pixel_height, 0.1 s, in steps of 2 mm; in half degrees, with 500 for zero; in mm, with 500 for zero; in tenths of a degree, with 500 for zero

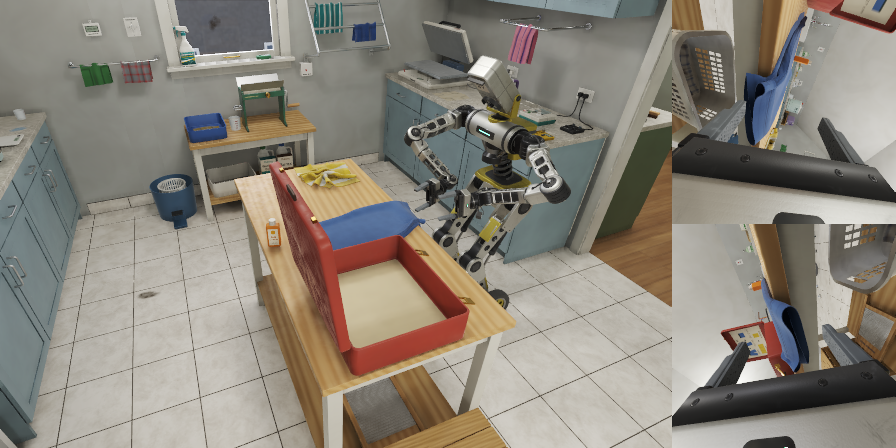R 372 961 1628, -82 15 -56, 14 99 6, 102. L 443 917 1484, -97 14 -17, -14 -99 -6, 102. Base. Camera 1818, 0 56 83, 100 1 0

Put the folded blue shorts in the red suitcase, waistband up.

R416201426499500500505 L436212436499500500505
